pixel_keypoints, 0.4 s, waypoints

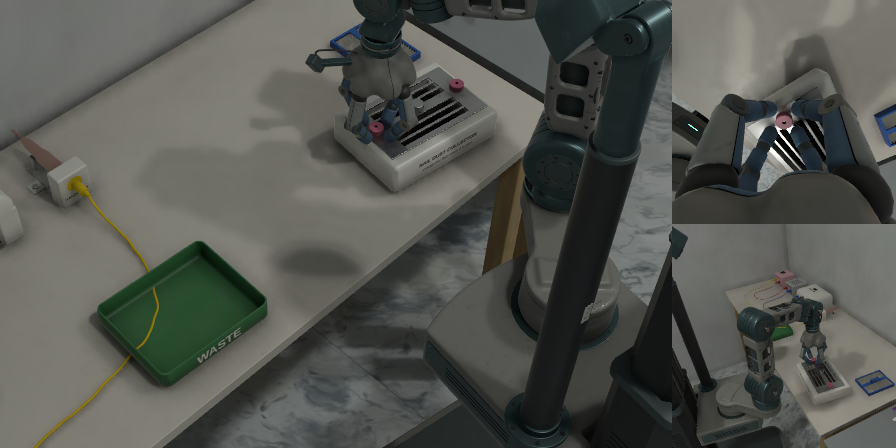R 64 -156 1740, -1 66 75, 63 -58 51, 34, tips 0 -26 157, 27 0 158, 0 26 158, -27 0 158. Camera 1290, 1 -66 -75

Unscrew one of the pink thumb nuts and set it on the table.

R542264500528354506552349494t500508500i490500500m500492500r510500500
